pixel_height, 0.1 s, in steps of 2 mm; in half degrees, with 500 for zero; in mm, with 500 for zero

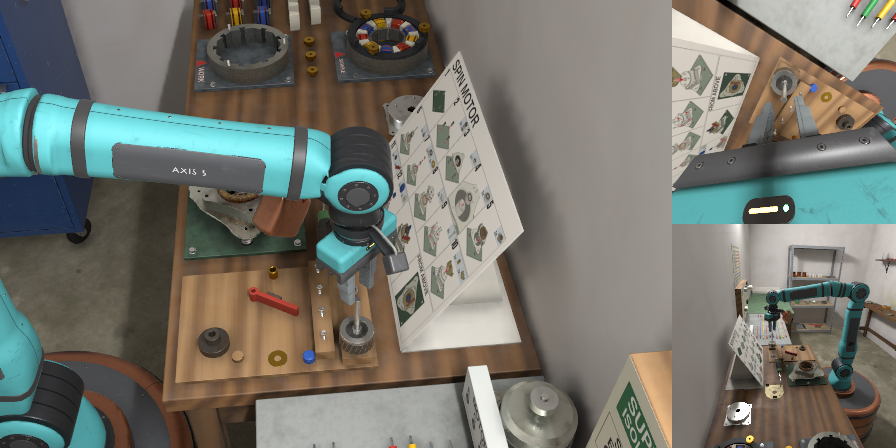R 18 841 675, 0 100 0, -68 0 -73, 29. Camera 1801, -1 73 69, 100 1 0

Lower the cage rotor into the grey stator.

R355295469
